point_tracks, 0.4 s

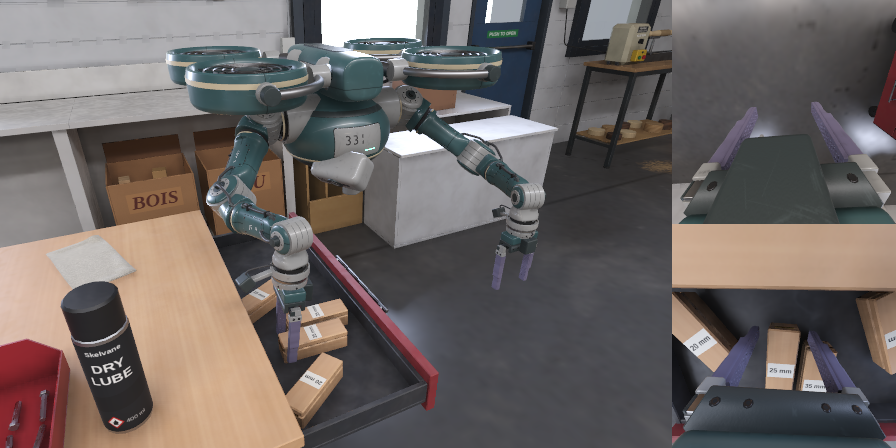R -96 226 837, -9 90 43, -36 -43 83, 72. L 437 140 1092, 1 89 46, -90 21 -38, 80. Camera 1412, -1 -89 -46
0: (288.0, 288.2, 0.785)
1: (292.0, 356.5, 0.799)
2: (279.3, 325.2, 0.875)
10: (517.8, 237.0, 1.036)
11: (493.7, 283.8, 1.073)
12: (523.6, 273.7, 1.111)

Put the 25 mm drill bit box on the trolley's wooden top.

0: (287.6, 297.0, 0.794)
1: (289.0, 357.7, 0.823)
2: (281.6, 339.4, 0.867)
10: (517.7, 237.0, 1.036)
11: (493.7, 283.7, 1.073)
12: (523.6, 273.6, 1.111)
